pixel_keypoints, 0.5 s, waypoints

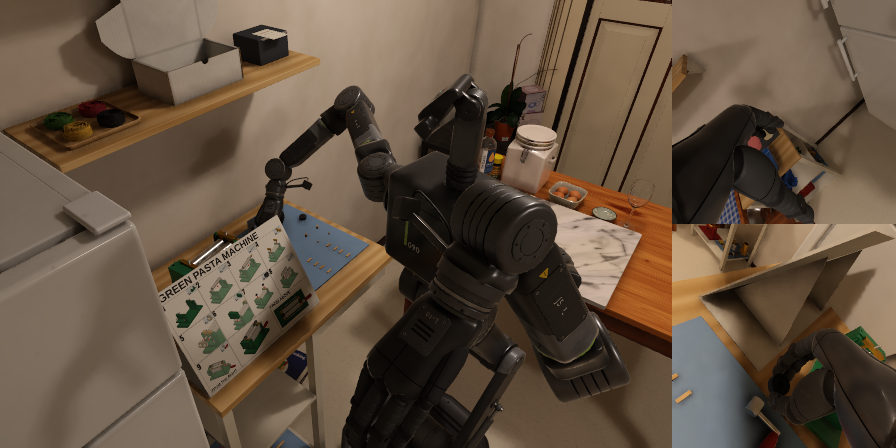R -189 51 1549, 4 79 61, -31 59 -75, 19, tips 15 29 124, 24 62 126, 6 63 126, -10 43 56, -22 42 51. L 65 191 519, 2 80 61, 77 -40 50, 96, tips 15 12 123, 21 -106 124, 4 -106 125, -13 -107 122, -28 -104 102. Base. Camera 1090, -2 -79 -61

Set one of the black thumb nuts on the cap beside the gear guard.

R368481421378526421373533429t501510498i499493498m500496498r500500500l500500500 L566654499 B500500500
